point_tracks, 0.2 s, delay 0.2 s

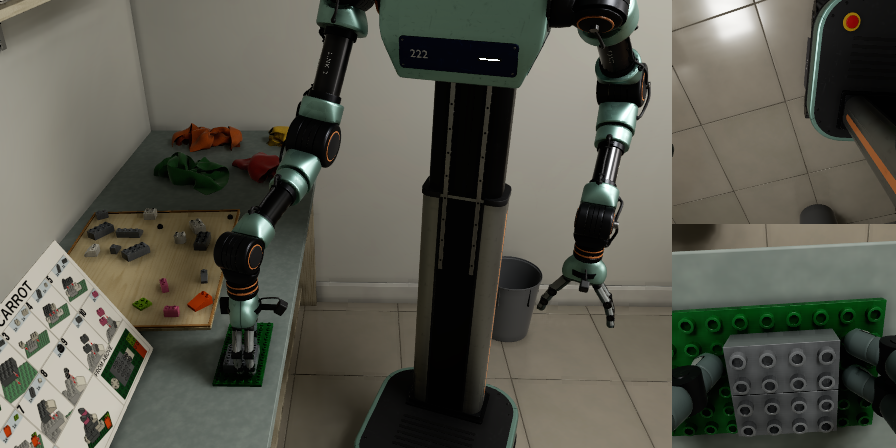R -173 259 1294, 2 88 47, -4 47 -88, 70, tips 0 -45 145, 12 42 146, -12 42 146. L 542 198 1465, 2 87 49, -93 -17 34, 126, tips 0 75 145, 12 -74 147, -12 -74 147. Base. Camera 1681, -2 -87 -49
0: (243.3, 303.4, 1.238)
1: (252.0, 338.8, 1.334)
2: (244.8, 368.0, 1.255)
3: (0.000, -0.045, 0.145)
4: (0.012, 0.042, 0.146)
5: (-0.012, 0.042, 0.146)
10: (584.1, 266.0, 1.406)
11: (541.7, 303.7, 1.490)
12: (609.6, 317.7, 1.440)
13: (0.000, 0.075, 0.145)
14: (0.012, -0.074, 0.147)
15: (-0.012, -0.074, 0.147)
base: (0.000, 0.000, 0.000)

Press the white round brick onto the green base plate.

0: (243.1, 299.9, 1.234)
1: (251.9, 335.2, 1.331)
2: (244.5, 365.1, 1.250)
4: (0.012, 0.044, 0.147)
5: (-0.012, 0.045, 0.146)
